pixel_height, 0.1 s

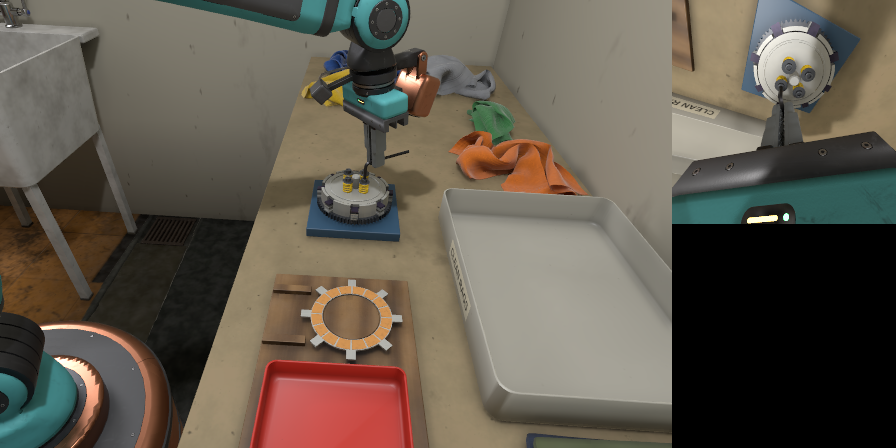R 80 341 632, 12 99 2, -53 5 85, 4. Camera 460, 2 61 79, 100 -4 0

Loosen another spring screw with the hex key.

R369155119500433500496
